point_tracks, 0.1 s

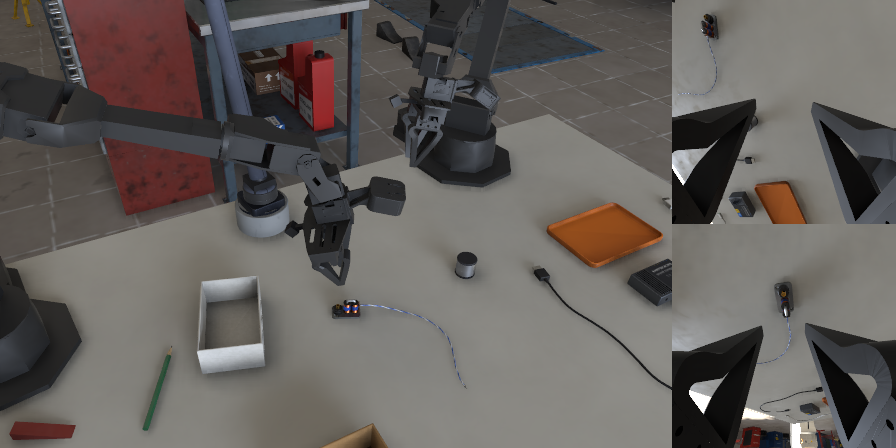R 9 67 827, 24 76 60, 6 -63 77, 38. L 132 -116 953, -17 90 40, -2 -41 91, 51. Camera 1482, 0 -78 -62
0: (320.6, 205.3, 0.754)
1: (340.2, 282.8, 0.804)
2: (342.1, 255.3, 0.850)
10: (429.5, 84.5, 0.905)
11: (409.8, 148.8, 0.986)
12: (415.9, 161.4, 0.921)

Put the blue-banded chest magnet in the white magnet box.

0: (326.6, 215.0, 0.770)
1: (345.3, 291.0, 0.819)
2: (344.7, 264.2, 0.865)
